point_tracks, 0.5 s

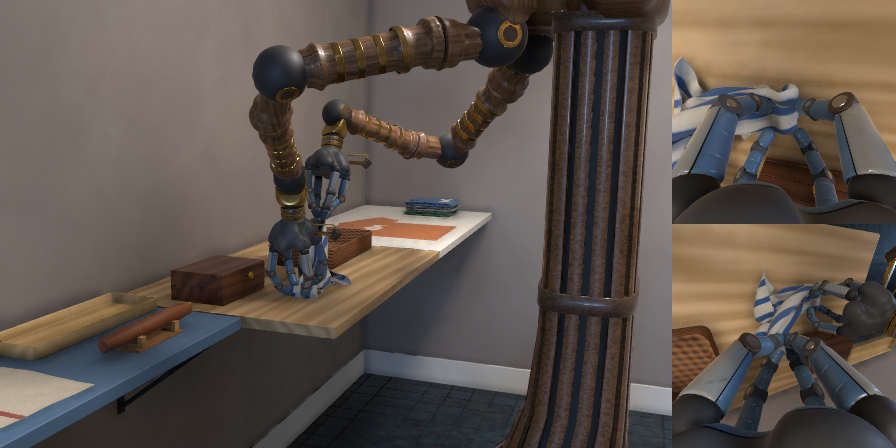R -40 -32 2157, -15 97 -21, -89 -22 -40, 2, tips 0 -11 180, 9 -1 181, 2 10 180, -12 1 180. L -93 153 2008, 6 94 33, 41 28 -87, 50, tips 0 35 179, 35 0 179, 0 -34 179, -34 0 179. Base. Camera 494, 1 -99 -16
0: (326.9, 168.9, 2.183)
1: (323.8, 212.2, 2.162)
2: (316.6, 210.4, 2.153)
3: (0.000, -0.011, 0.180)
4: (0.009, -0.001, 0.181)
5: (0.002, 0.010, 0.180)
6: (-0.012, 0.001, 0.180)
10: (294.3, 239.1, 1.968)
11: (303.1, 288.8, 1.978)
12: (292.8, 279.1, 2.039)
13: (0.000, 0.035, 0.179)
14: (0.035, 0.000, 0.179)
15: (0.000, -0.034, 0.179)
16: (-0.034, 0.000, 0.179)
base: (0.000, 0.000, 0.000)

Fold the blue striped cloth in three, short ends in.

0: (327.0, 168.8, 2.183)
1: (323.6, 212.1, 2.161)
2: (316.9, 210.4, 2.153)
3: (0.000, 0.020, 0.157)
4: (-0.035, 0.000, 0.143)
5: (0.000, -0.033, 0.144)
6: (0.033, 0.000, 0.144)
10: (294.3, 238.9, 1.968)
11: (302.1, 287.8, 1.983)
12: (293.6, 279.7, 2.033)
13: (0.000, 0.030, 0.179)
14: (0.029, 0.000, 0.179)
15: (0.000, -0.028, 0.178)
16: (-0.029, 0.000, 0.179)
